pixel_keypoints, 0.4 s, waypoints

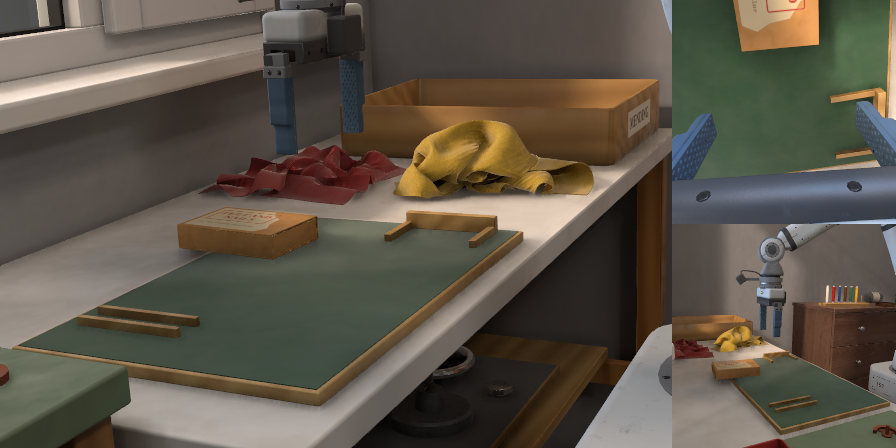R -15 -93 1115, 6 97 25, 54 -24 81, 110. Camera 321, -6 -97 -25

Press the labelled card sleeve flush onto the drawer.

done
